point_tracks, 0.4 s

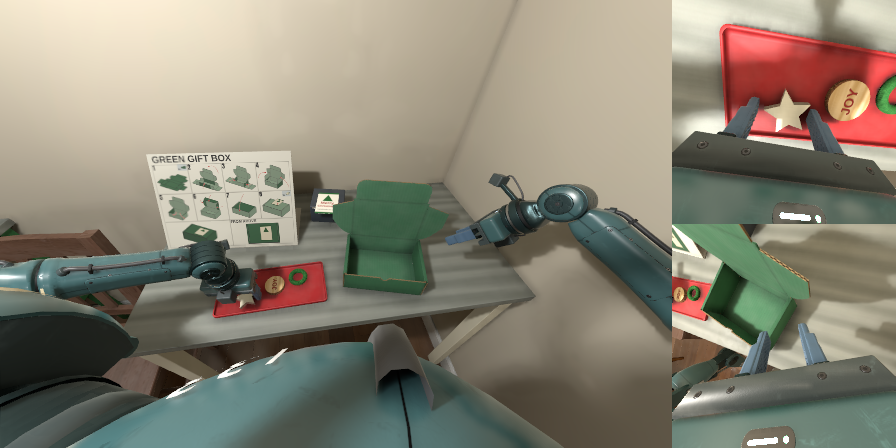R 299 31 553, -42 32 85, 80 -31 52, 40. L -249 195 606, 1 60 80, 100 -6 4, 67. Base. Head 12 45. Camera 1366, 0 -71 -71
0: (508.6, 219.3, 0.451)
1: (449.5, 239.8, 0.537)
2: (462.3, 231.5, 0.569)
10: (225.1, 277.1, 0.510)
11: (259.1, 294.0, 0.607)
12: (226.4, 296.4, 0.604)
base: (0.000, 0.000, 0.000)
head: (0.209, 0.787)

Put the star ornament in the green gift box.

0: (508.6, 219.4, 0.451)
1: (449.5, 239.8, 0.537)
2: (462.3, 231.6, 0.569)
10: (225.1, 277.1, 0.510)
11: (258.0, 294.1, 0.607)
12: (227.5, 296.3, 0.604)
head: (0.211, 0.787)
